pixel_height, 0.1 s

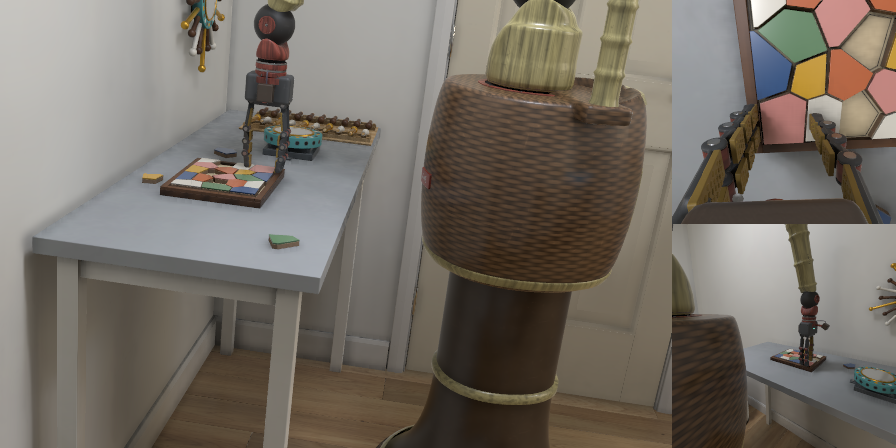R -109 414 1692, 0 100 0, -99 0 13, 54. Base. Camera 457, 3 30 95, 99 -10 0

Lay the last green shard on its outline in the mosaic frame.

R263156048500500500508 B500500500
